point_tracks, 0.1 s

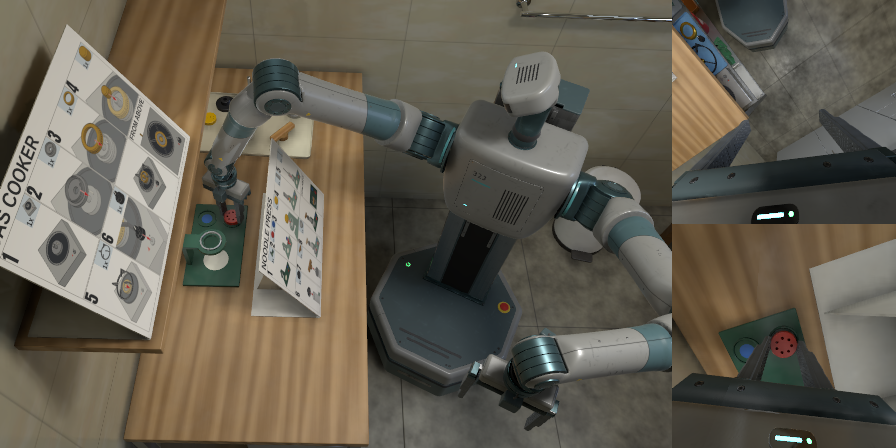R -311 -29 1748, -4 55 84, 90 39 -21, 48. L 317 363 1160, -4 54 84, 89 40 -22, 128. Base. Camera 1505, 4 -54 -84
0: (226.2, 189.5, 1.648)
1: (221.2, 208.9, 1.756)
2: (240.8, 217.7, 1.741)
10: (512.4, 387.2, 1.059)
11: (530.8, 423.3, 1.144)
12: (459.9, 388.7, 1.176)
base: (0.000, 0.000, 0.000)

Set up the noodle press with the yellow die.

0: (226.7, 191.3, 1.656)
1: (222.8, 211.1, 1.763)
2: (239.8, 218.8, 1.750)
10: (512.4, 387.2, 1.059)
11: (530.6, 423.3, 1.144)
12: (459.8, 388.7, 1.176)
